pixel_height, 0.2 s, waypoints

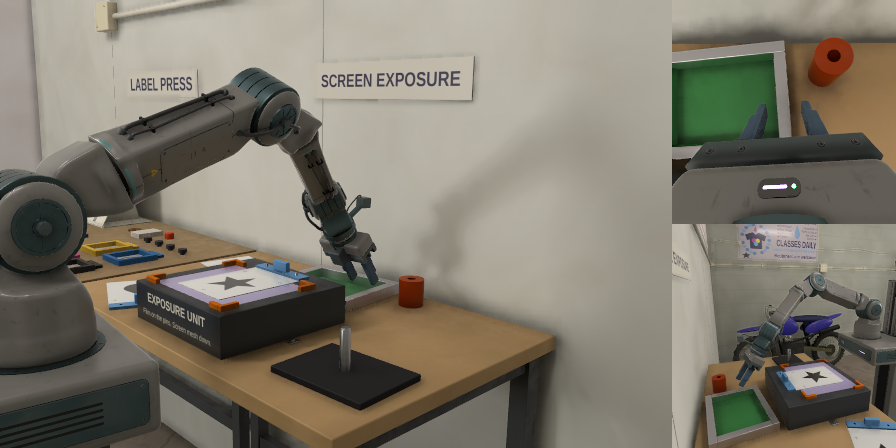R 63 380 1400, 37 83 43, 76 0 -65, 49. Camera 446, 0 19 98, 100 -1 0

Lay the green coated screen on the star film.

R365281050501500499500
